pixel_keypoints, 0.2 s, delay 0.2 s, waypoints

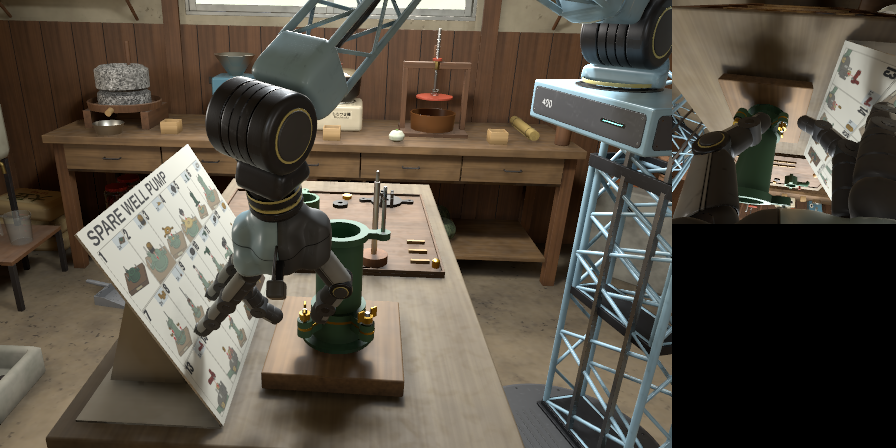R -52 112 724, 7 75 65, -100 3 8, 36, tips 0 -30 176, 30 116 164, 0 29 178, -30 115 165. Base. Camera 1392, 2 -93 -37

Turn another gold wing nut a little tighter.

R482547471510629503448672440t500481500i500509493m500519500r500507494 B499500500
